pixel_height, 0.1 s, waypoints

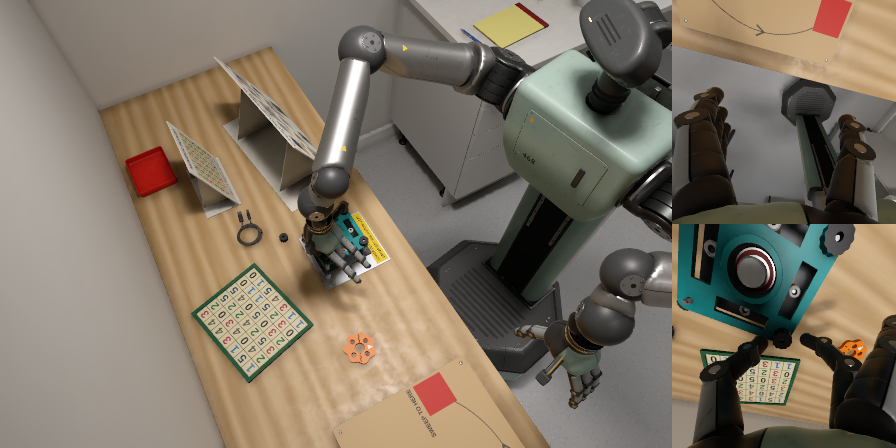R -64 1099 566, 5 100 -2, 85 -5 -53, 37, tips 0 -28 145, 23 103 129, 0 26 147, -23 103 129. L 368 945 256, 0 100 0, -60 0 80, 126, tips 0 76 145, 23 -74 147, 0 -74 147, -23 -74 147. Base. Camera 1222, -3 86 51, 100 4 0

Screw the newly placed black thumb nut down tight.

R326255123500419500499t500501500i500500500m500501500r500501499 L550362276500500500500 B500500500
